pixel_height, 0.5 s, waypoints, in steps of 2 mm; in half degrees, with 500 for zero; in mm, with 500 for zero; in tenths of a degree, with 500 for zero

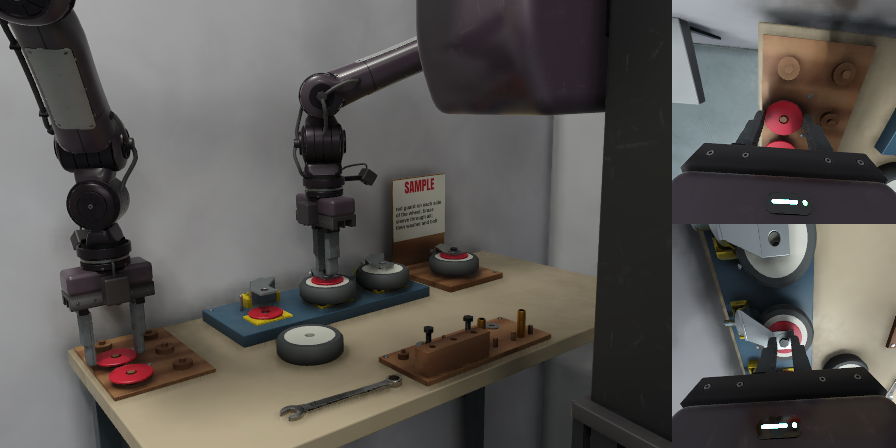R -24 280 1027, 0 100 0, 58 0 -81, 19. L -316 335 817, 0 100 0, 81 0 58, 55. Base. Camera 1202, -1 20 98, 100 3 0

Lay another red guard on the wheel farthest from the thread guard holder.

R326265461500368500500 L114349433500500500495 B500500500
